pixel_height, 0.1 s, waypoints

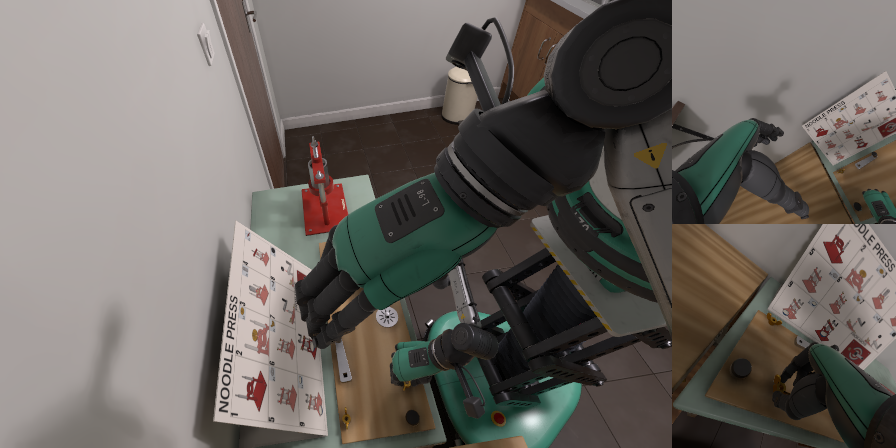R 89 803 221, -1 100 0, -100 -1 2, 5, tips 15 32 124, 16 60 125, 7 44 70, -9 40 62, -21 39 56. L 16 276 155, 0 100 0, 99 0 17, 96, tips 15 12 123, 21 -106 124, 4 -106 125, -13 -107 122, -28 -104 102. Base. Camera 837, -7 75 65, 100 9 0

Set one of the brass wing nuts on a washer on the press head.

R401357077500500500495t501507498i501494498m500500497r500501497l500501498 L378289562500500500500 B500500500
